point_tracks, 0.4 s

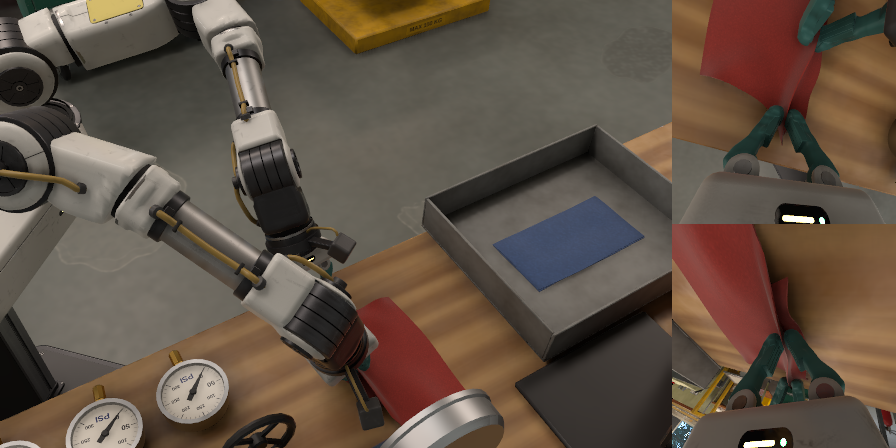R 22 172 843, 21 42 88, -75 65 -12, 2. L -23 109 898, 30 88 36, -81 43 -40, 2. Camera 757, 0 -68 -73
0: (331.7, 337.6, 0.737)
1: (360.0, 358.0, 0.844)
2: (346.5, 370.3, 0.841)
10: (287.6, 225.1, 0.855)
11: (310.3, 311.0, 0.893)
12: (324.3, 302.8, 0.902)

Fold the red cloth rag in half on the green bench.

0: (328.2, 332.1, 0.743)
1: (354.7, 351.6, 0.852)
2: (342.3, 362.9, 0.849)
10: (286.0, 222.0, 0.856)
11: (309.4, 307.5, 0.895)
12: (322.0, 300.1, 0.903)
